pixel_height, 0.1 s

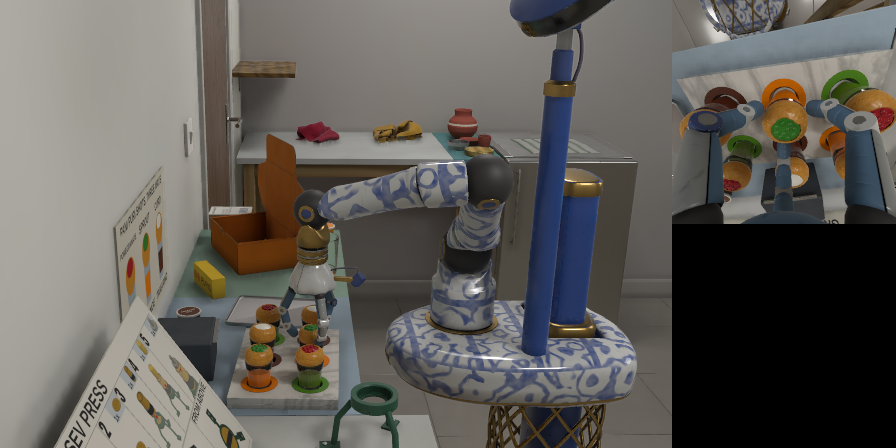R -37 660 1404, 0 100 -1, -61 0 -79, 55, tips 0 -34 147, 31 18 147, -31 18 146. Base. Camera 747, 0 30 95, 100 -1 0

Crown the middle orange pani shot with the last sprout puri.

R311330087500500500503t500497500i501501500m499501500
